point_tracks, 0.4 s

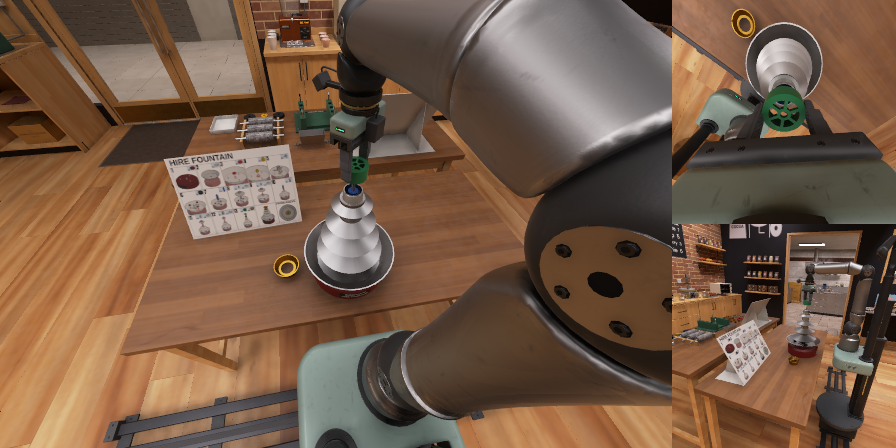R 40 -120 474, 0 64 77, 59 -63 52, 55. Base. Camera 710, 0 -64 -77
0: (358.4, 107.8, 0.382)
1: (343.9, 175.6, 0.455)
2: (363.2, 157.9, 0.494)
base: (0.000, 0.000, 0.000)

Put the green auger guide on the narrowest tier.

0: (358.0, 112.7, 0.388)
1: (345.1, 177.4, 0.464)
2: (361.7, 162.0, 0.497)
